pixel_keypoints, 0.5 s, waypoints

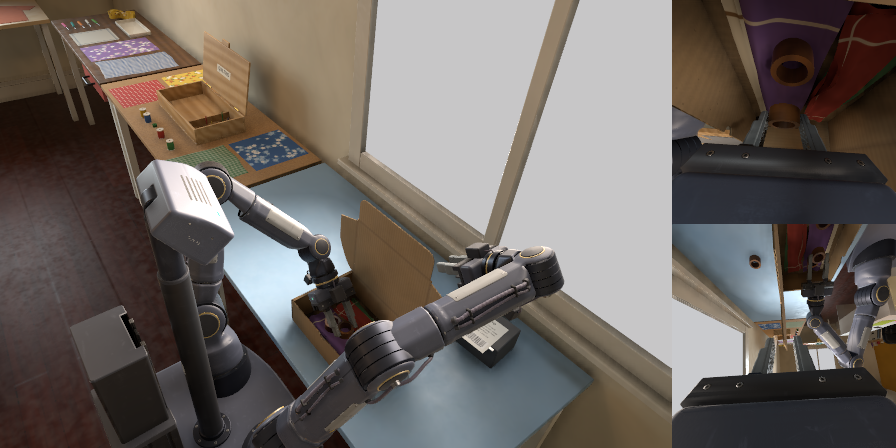R 240 85 1024, -49 2 87, -81 35 -47, 26. L 23 272 1265, 36 93 5, 82 -34 47, 43. Base. Camera 1070, 3 -78 -63

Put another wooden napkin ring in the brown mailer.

R654563500 L494607509518662507502676510 B500500500
